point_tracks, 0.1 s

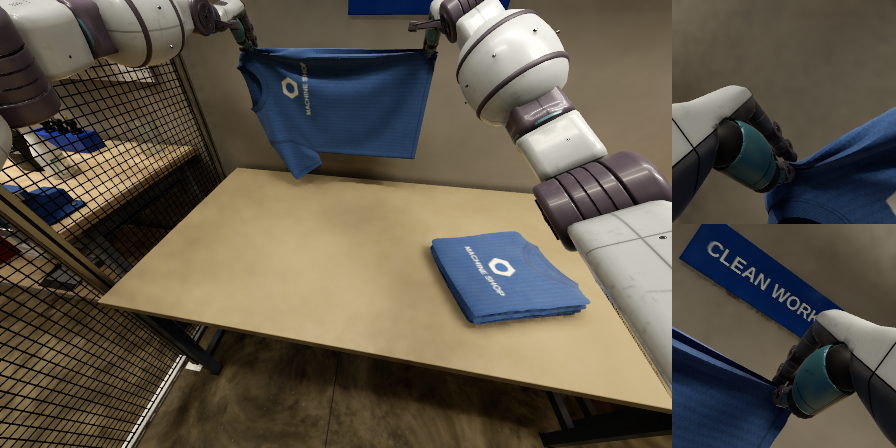R 285 -540 685, 12 6 99, 12 -99 5, 0, tips 22 45 153, 29 65 156, 7 63 155. L -290 -611 761, 13 6 99, -12 99 -4, 0, tips 20 -46 154, 32 -64 155, 5 -63 154. Base. Head 10 42. Camera 602, 0 -74 -67
0: (442.2, 6.3, 0.566)
1: (428.0, 49.5, 0.685)
2: (428.6, 43.3, 0.686)
3: (0.022, 0.045, 0.153)
4: (0.029, 0.065, 0.156)
5: (0.007, 0.063, 0.155)
10: (228.2, 7.3, 0.642)
11: (249.1, 45.8, 0.760)
12: (249.9, 40.1, 0.761)
13: (0.020, -0.046, 0.154)
14: (0.032, -0.064, 0.155)
15: (0.005, -0.063, 0.154)
base: (0.000, 0.000, 0.000)
head: (0.176, 0.733)

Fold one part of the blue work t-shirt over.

0: (442.3, 9.0, 0.562)
1: (428.0, 52.0, 0.680)
2: (428.6, 45.5, 0.681)
3: (0.026, 0.080, 0.139)
4: (0.029, 0.039, 0.143)
5: (0.007, 0.053, 0.149)
10: (226.2, 9.2, 0.637)
11: (247.6, 47.6, 0.755)
12: (248.4, 41.9, 0.756)
13: (0.025, -0.081, 0.139)
14: (0.028, -0.039, 0.144)
15: (0.006, -0.053, 0.149)
